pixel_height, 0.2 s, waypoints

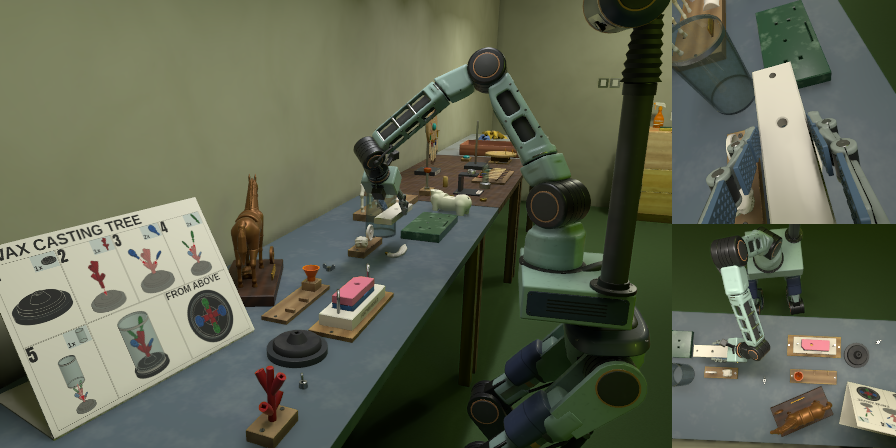R 170 406 1611, 30 69 66, 91 -1 -41, 52. Base. Camera 554, 0 27 96, 100 1 0

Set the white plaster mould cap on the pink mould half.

R393206149500500500488 B500510500
